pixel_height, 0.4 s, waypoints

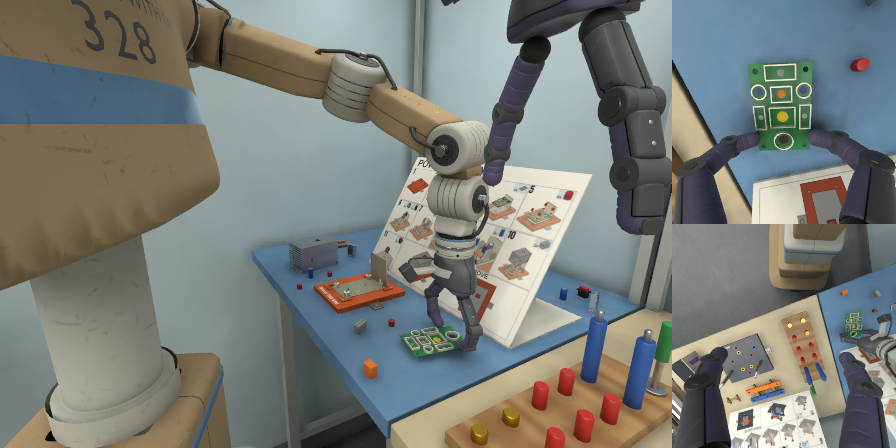R 143 42 242, 0 100 0, -6 0 100, 126, tips 0 -74 146, 0 74 147. L 176 340 511, 0 100 0, -24 0 97, 50, tips 0 33 133, 0 -33 134. Base. Camera 350, -1 27 96, 100 3 0

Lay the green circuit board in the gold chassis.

R543181309500500500500 L401265094500486499485t500489496i500518495 B500500500
